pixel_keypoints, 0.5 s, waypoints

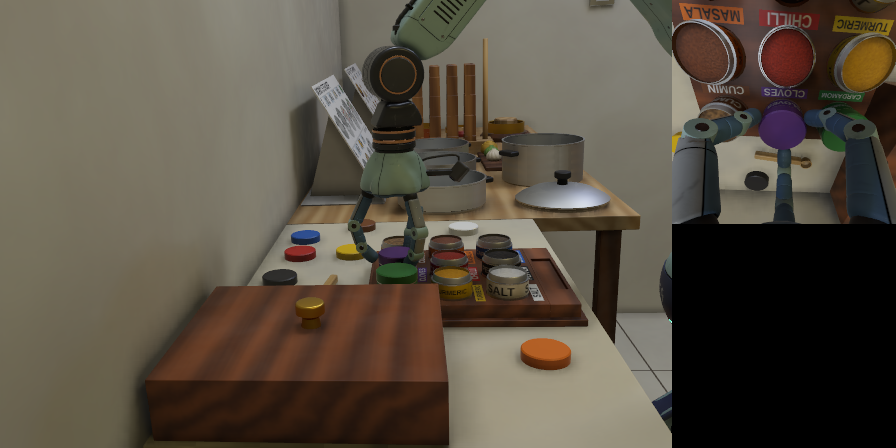R 87 41 958, 5 96 27, -54 25 -80, 55, tips 0 -37 145, 29 18 145, -30 18 145. Base. Camera 367, -6 -96 -27

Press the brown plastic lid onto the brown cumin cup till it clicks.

R549382549565490551536512544t500494501i508504501m493504501 B500500500
